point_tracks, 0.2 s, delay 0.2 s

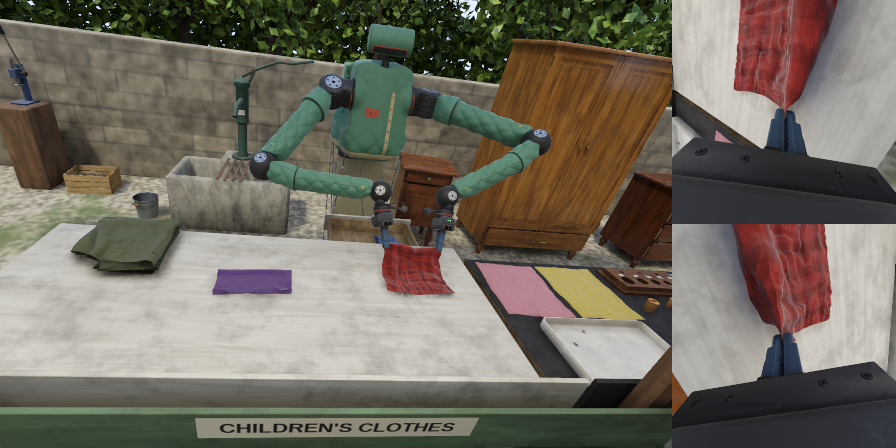R 192 82 1319, 9 99 -5, 14 -7 -99, 3. L 406 96 1351, -19 98 -9, -14 6 99, 2. Base. Camera 1565, 12 -87 -48
0: (381.8, 213.3, 1.326)
1: (384.0, 244.2, 1.331)
2: (385.7, 244.1, 1.308)
10: (442.7, 217.6, 1.362)
11: (436.5, 247.2, 1.362)
12: (439.0, 247.3, 1.340)
base: (0.000, 0.000, 0.000)

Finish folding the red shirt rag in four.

0: (376.1, 215.7, 1.407)
1: (379.3, 244.9, 1.395)
2: (380.6, 244.2, 1.376)
10: (433.8, 219.9, 1.443)
11: (429.6, 247.9, 1.427)
12: (431.7, 247.4, 1.407)
